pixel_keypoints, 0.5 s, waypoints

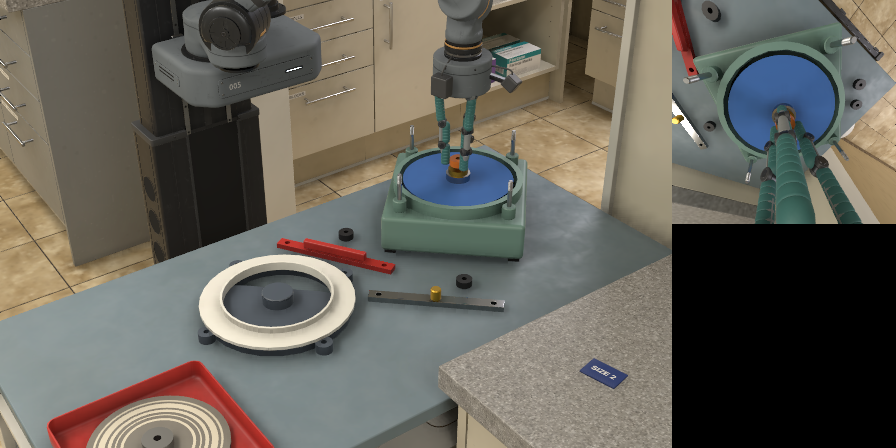R 220 -120 1798, 3 85 53, -34 -49 80, 29. Base. Camera 993, -3 -85 -53

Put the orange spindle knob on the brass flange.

R623308500628410496614387504
